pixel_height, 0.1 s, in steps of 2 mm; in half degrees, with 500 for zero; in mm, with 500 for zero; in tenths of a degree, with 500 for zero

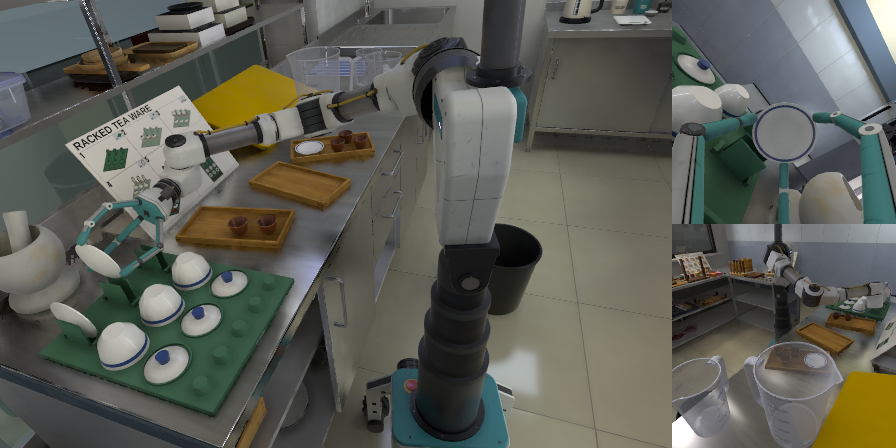R -517 501 615, -34 13 -93, -88 -40 27, 93, tips 0 -52 199, 47 28 199, -46 26 199. Base. Camera 1475, -5 59 81, 100 9 0

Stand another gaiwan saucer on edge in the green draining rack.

R105265479499500501485t500514499i482489498m518489498
